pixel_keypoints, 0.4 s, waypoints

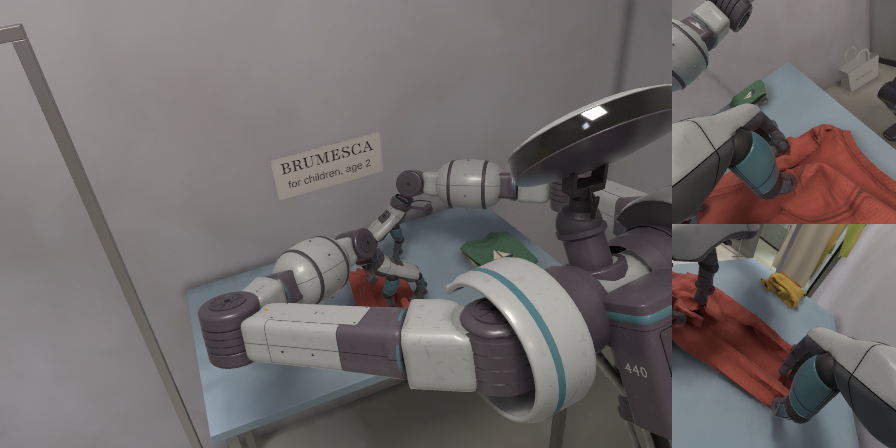R 156 108 1672, 14 84 52, -94 28 -20, 41, tips 22 27 153, 30 88 155, 6 89 154. L 190 220 1477, 13 84 52, -93 28 -23, 41, tips 21 -28 153, 30 -89 154, 6 -89 154. Base. Camera 1030, -13 -84 -53

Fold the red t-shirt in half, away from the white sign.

R544502500t500500500i500500500m500500500 L564565500559622500576613499t500500500i500501500m500501500 B500500500
